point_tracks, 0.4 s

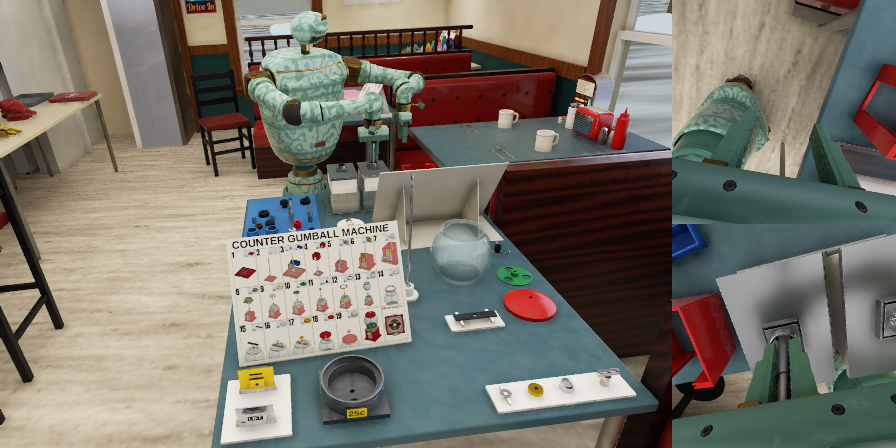R 146 -258 1766, 5 89 46, -99 10 -8, 12. L 293 -380 1995, 5 88 46, 12 46 -88, 56. Base. Camera 778, -4 -89 -46
0: (372.1, 126.5, 1.710)
1: (376.4, 156.4, 1.767)
2: (368.3, 157.1, 1.765)
10: (402.3, 109.5, 1.939)
11: (403.8, 139.3, 1.961)
12: (399.5, 134.4, 2.028)
base: (0.000, 0.000, 0.000)

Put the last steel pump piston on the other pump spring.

0: (371.9, 125.6, 1.708)
1: (378.3, 155.4, 1.766)
2: (366.2, 156.5, 1.762)
10: (402.2, 109.5, 1.939)
11: (403.7, 139.3, 1.961)
12: (399.5, 134.3, 2.028)
